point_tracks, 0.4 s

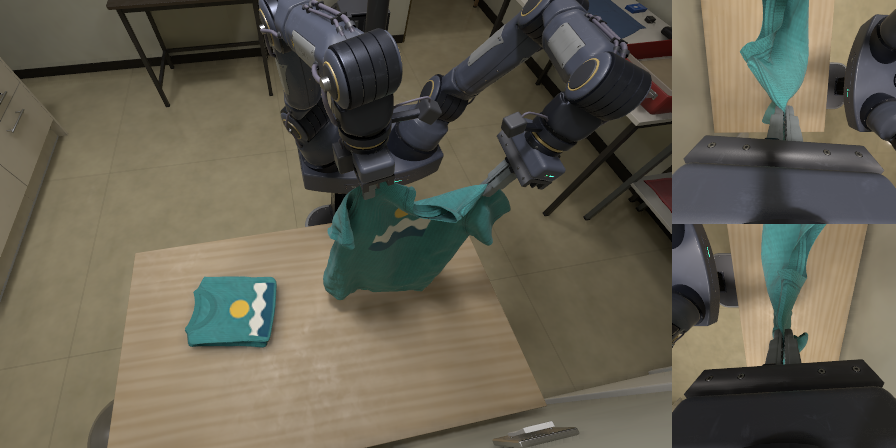R 53 -58 556, 11 50 86, 27 82 -51, 2. L 282 -67 613, -33 51 80, -11 -86 50, 2. Base. Camera 969, 1 -53 -85
0: (364.3, 137.1, 0.452)
1: (364.3, 183.5, 0.561)
2: (368.6, 193.7, 0.550)
10: (540.4, 141.3, 0.517)
11: (485.0, 182.1, 0.618)
12: (489.1, 191.8, 0.607)
base: (0.000, 0.000, 0.000)

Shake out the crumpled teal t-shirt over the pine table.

0: (356.4, 140.9, 0.455)
1: (360.0, 187.1, 0.563)
2: (362.8, 196.4, 0.552)
10: (540.8, 120.3, 0.488)
11: (492.3, 169.8, 0.592)
12: (497.1, 178.3, 0.582)
